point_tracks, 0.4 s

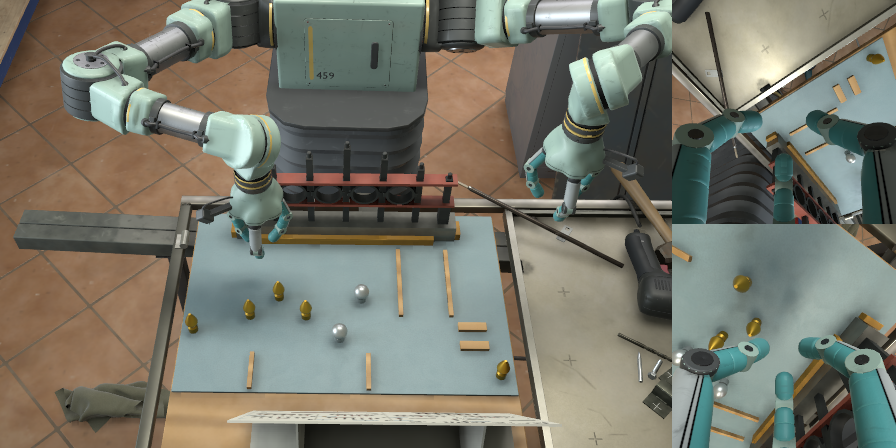R -131 29 1324, -1 65 76, 1 -76 65, 31, tips 0 -24 147, 21 12 147, -20 12 146. L 356 -41 1226, -2 64 77, -7 77 -64, 46, tips 0 31 147, 26 -15 146, -27 -16 146. Base. Camera 1186, 0 -64 -77
0: (254.2, 192.9, 1.233)
1: (258.2, 251.2, 1.308)
2: (260.5, 228.3, 1.341)
3: (0.000, -0.024, 0.147)
4: (0.021, 0.012, 0.147)
5: (-0.020, 0.012, 0.146)
10: (576.0, 143.9, 1.134)
11: (559.0, 213.1, 1.205)
12: (554.5, 182.6, 1.247)
13: (0.000, 0.031, 0.147)
14: (0.026, -0.015, 0.146)
15: (-0.027, -0.016, 0.146)
base: (0.000, 0.000, 0.000)

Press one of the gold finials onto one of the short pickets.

0: (272.2, 227.5, 1.243)
1: (275.6, 283.0, 1.319)
2: (277.5, 258.9, 1.352)
5: (-0.021, 0.012, 0.147)
10: (587.0, 149.9, 1.118)
11: (569.8, 219.5, 1.190)
12: (565.2, 188.4, 1.232)
14: (0.027, -0.015, 0.146)
15: (-0.026, -0.016, 0.146)
